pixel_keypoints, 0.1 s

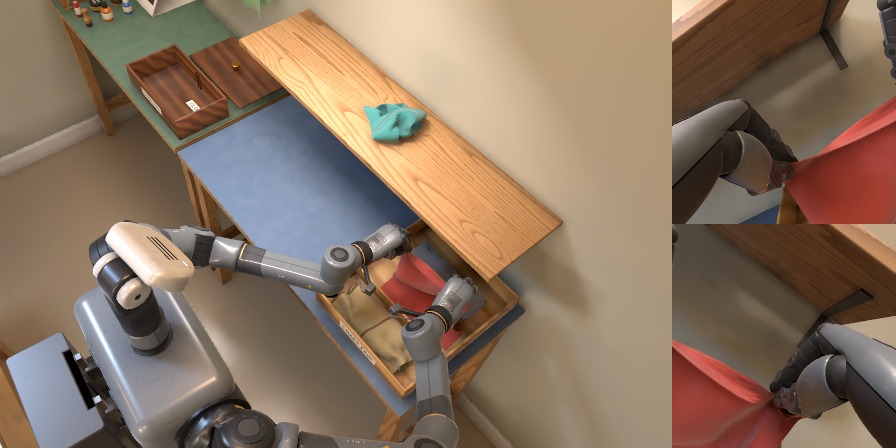R 299 157 1412, 37 3 93, 55 -81 -19, 0, tips 13 39 124, 24 48 124, 6 52 125, -13 47 121. L 179 62 1490, 54 20 82, -59 78 20, 0, tips 15 -42 122, 24 -50 125, 6 -51 126, -13 -48 121. Base. Camera 2259, 5 -57 -82

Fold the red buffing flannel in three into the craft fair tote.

R619594498628590497632581497t509534483i498481491m500490495r500501500 L552517499574532498578522497t507470485i498520490m500512493r500500500 B500500500
